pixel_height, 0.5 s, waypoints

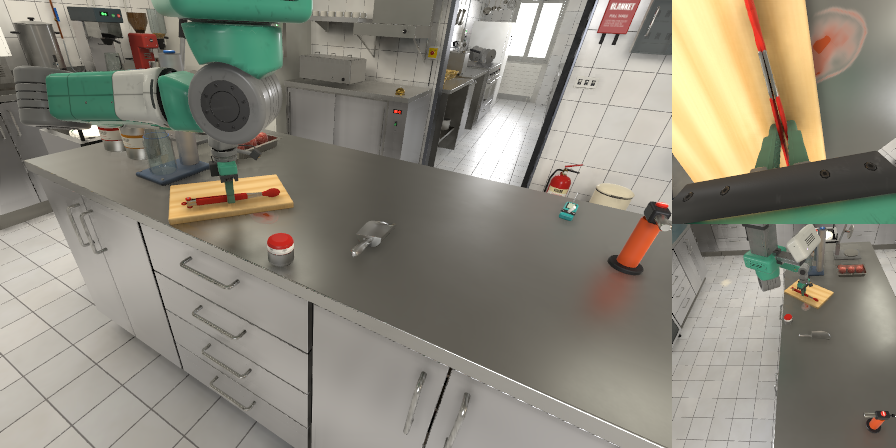R -293 456 891, 0 100 0, 37 0 -93, 11. Base. Camera 493, 2 51 86, 100 -4 0

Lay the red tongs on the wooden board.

R230197037500500500547
